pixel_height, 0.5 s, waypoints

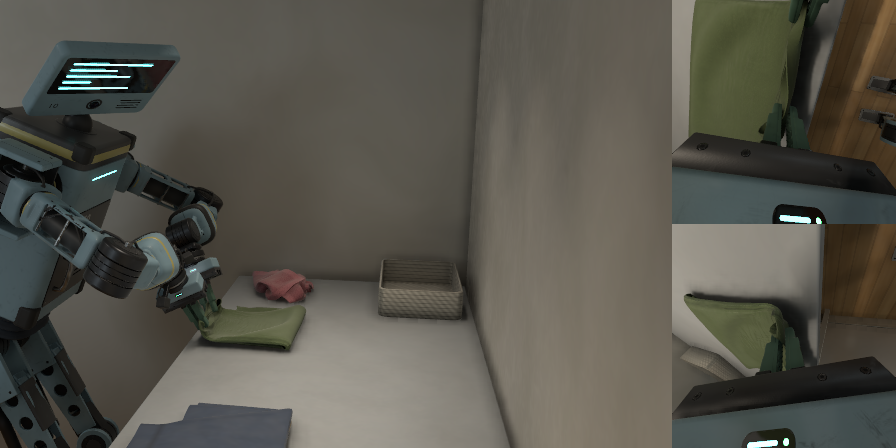R -309 631 1889, 43 86 28, -90 43 6, 6. L -304 632 2007, 39 87 -30, -90 43 7, 8. Base. Camera 682, 1 20 98, 100 -3 0

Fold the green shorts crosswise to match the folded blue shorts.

R197327037499500495500 L206313035500500495497
